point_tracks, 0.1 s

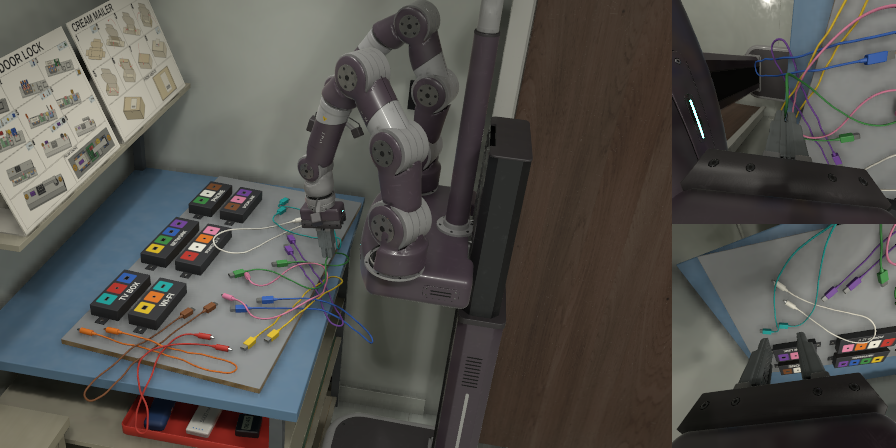R -57 -175 1995, -30 78 54, -27 48 -84, 36. L -18 64 1754, 12 88 46, -95 -3 30, 3. Base. Camera 1074, 6 -86 -51
0: (326.9, 120.4, 1.929)
1: (316.9, 154.3, 2.018)
2: (310.9, 162.8, 1.971)
10: (320.6, 205.0, 1.698)
11: (322.7, 249.6, 1.757)
12: (332.0, 250.0, 1.750)
base: (0.000, 0.000, 0.000)

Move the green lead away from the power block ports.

0: (326.8, 120.4, 1.929)
1: (316.9, 154.4, 2.018)
2: (310.9, 162.8, 1.971)
10: (321.1, 220.9, 1.718)
11: (326.0, 264.8, 1.775)
12: (335.4, 264.7, 1.768)
